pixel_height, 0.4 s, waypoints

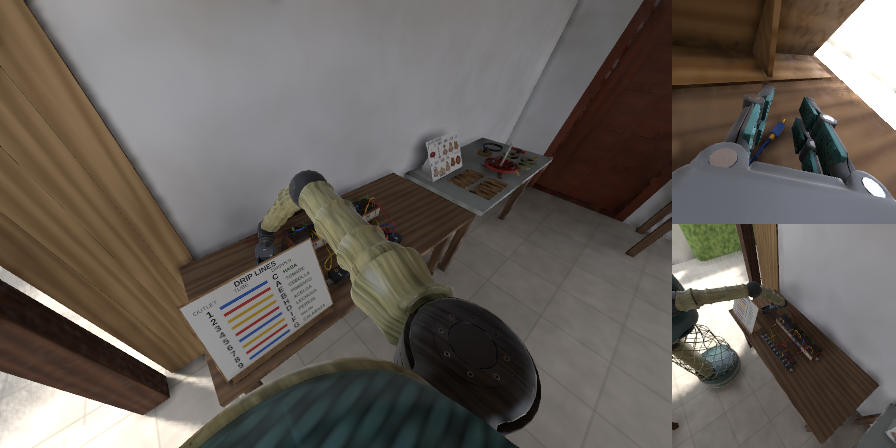R -303 804 560, 9 38 -92, -99 0 -10, 36. Base. Head -45 42. Camera 858, 0 67 75, 100 0 0

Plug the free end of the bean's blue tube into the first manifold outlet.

R265280031496498500500 B500500500 E500500
